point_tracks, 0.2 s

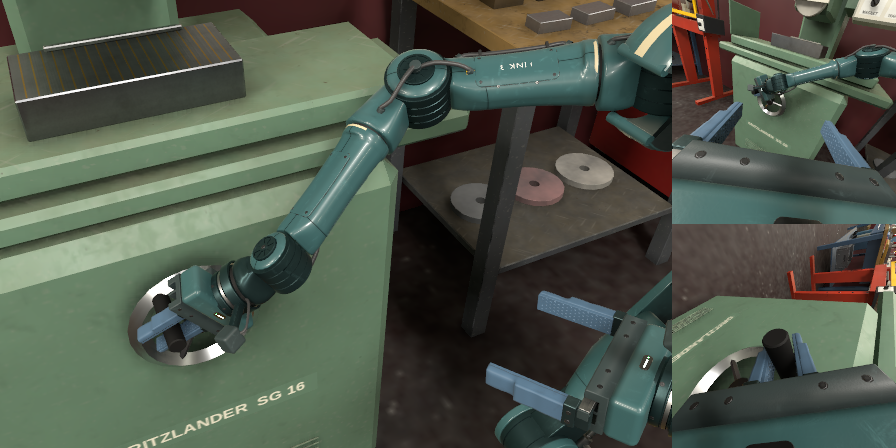R -240 151 860, -82 49 28, -53 -48 -70, 24. L 186 112 630, -80 -27 54, 60 -49 64, 110. Camera 1391, 1 -78 -63
0: (225.0, 294.6, 0.827)
1: (166.9, 341.9, 0.876)
2: (143.0, 330.0, 0.845)
10: (656.8, 387.3, 0.565)
11: (551.2, 299.8, 0.672)
12: (496.5, 380.1, 0.589)

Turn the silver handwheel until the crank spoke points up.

0: (243.5, 277.9, 0.824)
1: (183.6, 326.3, 0.872)
2: (161.2, 314.1, 0.842)
10: (658.0, 386.9, 0.565)
11: (552.2, 299.4, 0.671)
12: (497.6, 379.7, 0.588)
